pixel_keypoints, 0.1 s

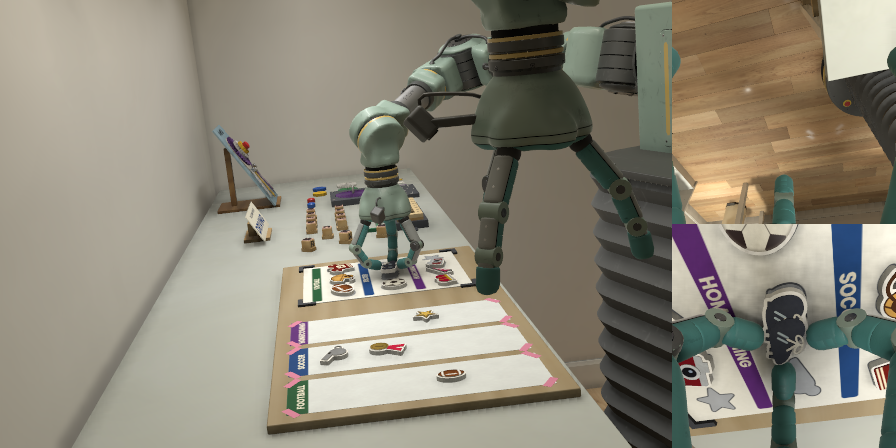R 97 76 1470, 12 97 22, -76 -6 65, 31, tips 0 -24 132, 22 13 132, -18 10 133. L 171 22 701, 12 97 22, -32 -17 93, 142, tips 0 82 147, 71 -41 147, -71 -41 147. Base. Camera 1251, -11 -97 -22

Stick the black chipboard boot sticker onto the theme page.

R548474502562573505546570499t500503498i498497498m500499500 L692325500653511500759569500 B500500500
